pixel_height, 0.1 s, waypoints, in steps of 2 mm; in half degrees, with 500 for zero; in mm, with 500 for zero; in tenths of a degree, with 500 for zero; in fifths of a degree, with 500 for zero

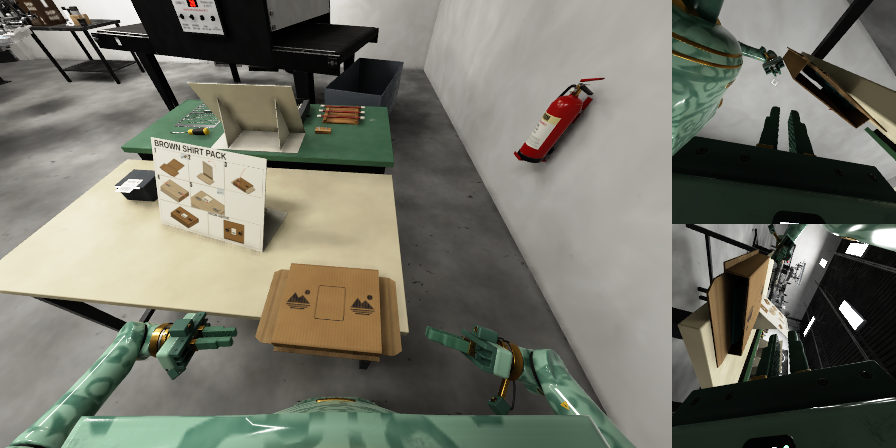R 207 511 137, -95 -4 32, -13 -86 -50, 13. L -243 550 142, 100 -2 4, -2 42 91, 14. Base. Head 0 49. Camera 1424, 0 75 66, 100 0 0

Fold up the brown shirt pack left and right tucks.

R428344438478515508500 L227338430469492498499 B500499500 E499500
